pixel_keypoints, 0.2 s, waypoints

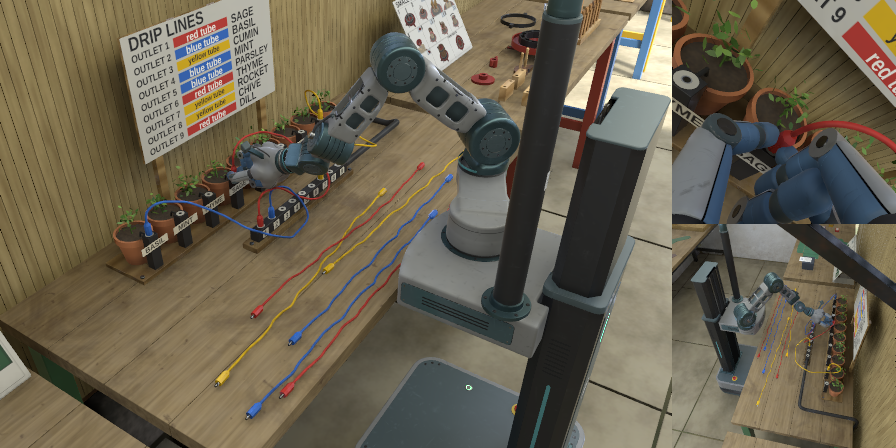R -240 -129 1572, -75 9 65, 56 -45 70, 3, tips 0 -19 158, -17 0 123, 0 3 149, 23 0 94. Base. Camera 916, -1 -82 -58

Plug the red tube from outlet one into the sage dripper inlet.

R435408499400422501404418498t500516492i494500490m500486490r501500505 B500500500
